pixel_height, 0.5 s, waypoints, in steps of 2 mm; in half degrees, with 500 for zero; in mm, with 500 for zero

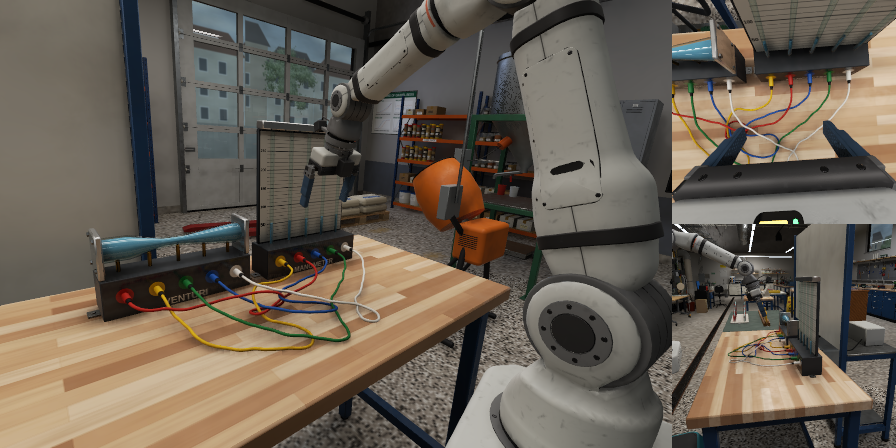R -17 142 797, -20 94 26, 75 -3 66, 110. Camera 1237, 1 25 97, 100 -6 0

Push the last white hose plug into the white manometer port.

R315189560497500501500
